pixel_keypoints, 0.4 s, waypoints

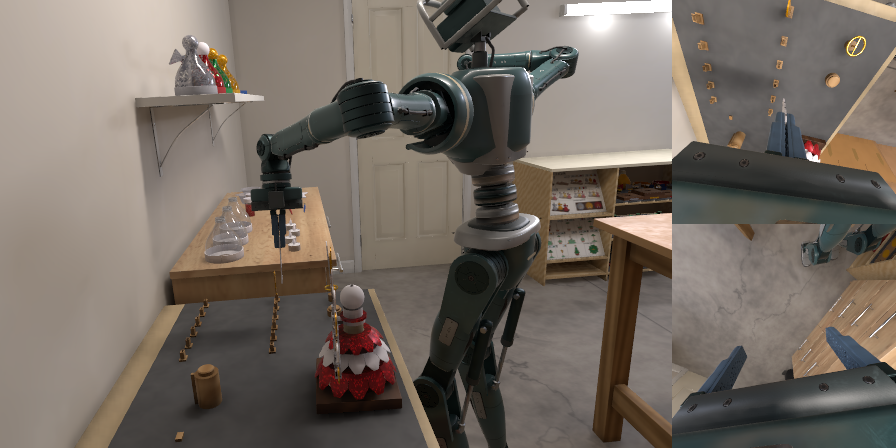R 459 -350 1657, 5 96 26, -64 23 -73, 110. L -125 41 1038, 5 100 6, 100 -6 7, 1. Base. Camera 1306, -5 -96 -26

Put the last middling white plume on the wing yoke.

R628300500 L475450489481527442475528443 B500500500
